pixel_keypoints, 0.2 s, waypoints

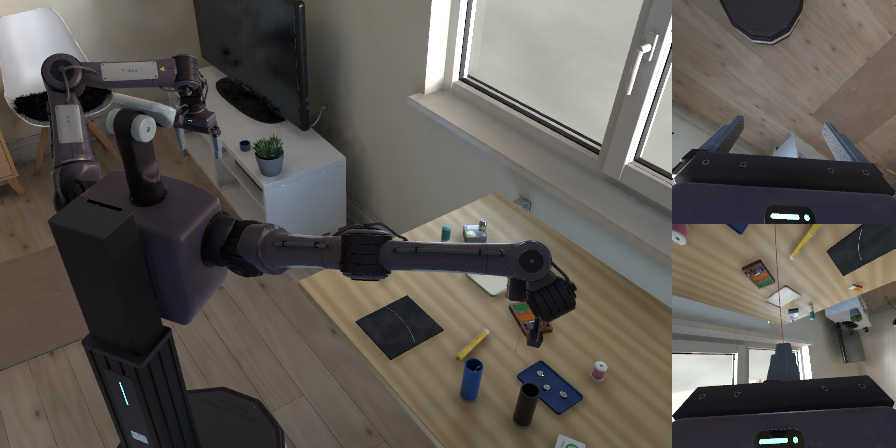R 394 120 1295, 12 -4 99, -99 -7 11, 0. L -389 -214 1817, 1 78 62, -92 -24 32, 110. Base. Camera 1976, -1 -78 -62

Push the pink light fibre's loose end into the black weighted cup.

R708621479708604477698601479 L358332500 B500500500
